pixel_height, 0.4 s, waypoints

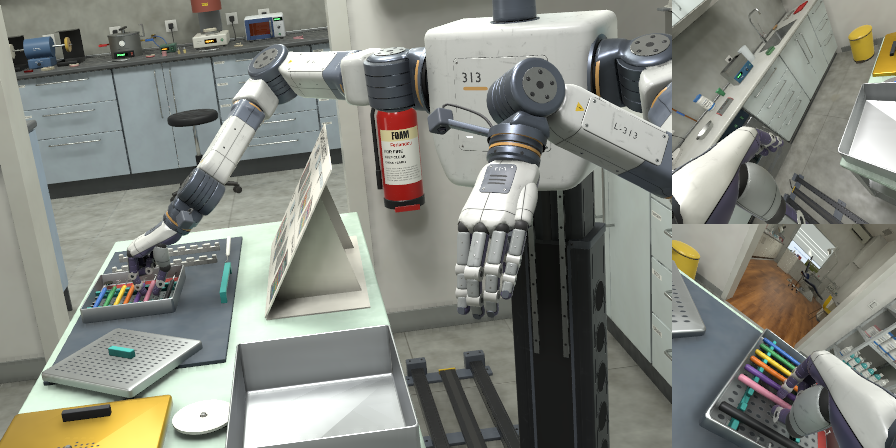R -435 597 1625, -14 99 0, -99 -14 -3, 3, tips 15 33 124, 16 57 125, 6 45 65, -10 41 58, -22 41 52. L 131 383 940, 0 100 0, 52 0 86, 96, tips 15 12 123, 21 -106 124, 4 -106 125, -13 -107 122, -28 -104 102. Base. Camera 631, -3 30 95, 99 11 0

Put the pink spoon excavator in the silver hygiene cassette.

R147286037500500500502t500500500i499505501m500500500r500501500l501499501 L488284248 B500500500
